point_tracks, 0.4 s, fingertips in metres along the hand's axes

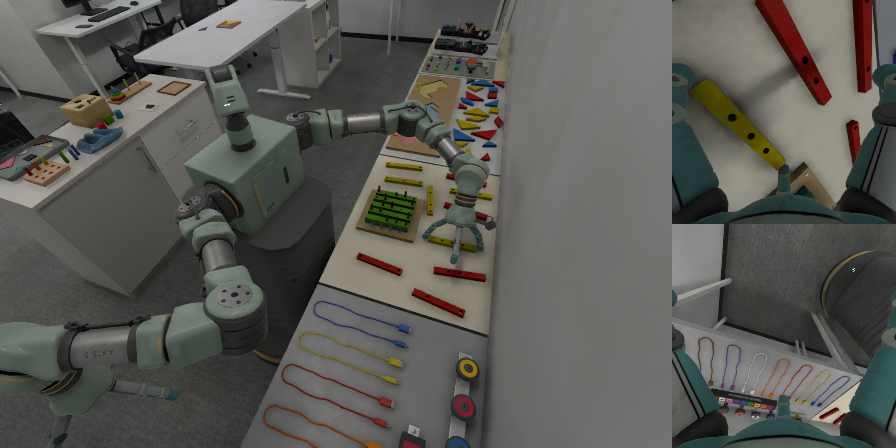R -410 330 593, 5 65 75, 49 -67 55, 142, tips 0 -108 127, 96 55 129, -96 55 129. L 362 82 975, -11 93 35, -31 30 -90, 142, tips 0 99 135, 86 -50 135, -86 -50 135. Base. Camera 838, -5 -66 -75
0: (75.5, 379.9, 0.502)
1: (78.0, 442.7, 0.548)
2: (153.3, 358.4, 0.637)
3 thumb: (0.000, -0.108, 0.127)
4 index: (0.096, 0.055, 0.129)
5 middle: (-0.096, 0.055, 0.129)
10: (460.8, 212.9, 0.934)
11: (451.7, 259.7, 0.902)
12: (450.5, 240.2, 1.049)
13 thumb: (0.000, 0.099, 0.135)
14 index: (0.086, -0.050, 0.135)
15 middle: (-0.086, -0.050, 0.135)
base: (0.000, 0.000, 0.000)

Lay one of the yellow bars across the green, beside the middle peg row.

0: (75.5, 379.7, 0.502)
1: (78.0, 442.6, 0.548)
2: (153.3, 358.3, 0.638)
3 thumb: (0.000, -0.109, 0.127)
4 index: (0.096, 0.055, 0.128)
5 middle: (-0.096, 0.055, 0.128)
10: (460.8, 212.2, 0.935)
11: (451.8, 258.8, 0.904)
12: (450.5, 239.5, 1.050)
13 thumb: (0.000, 0.081, 0.147)
14 index: (0.081, -0.047, 0.139)
15 middle: (-0.082, -0.048, 0.139)
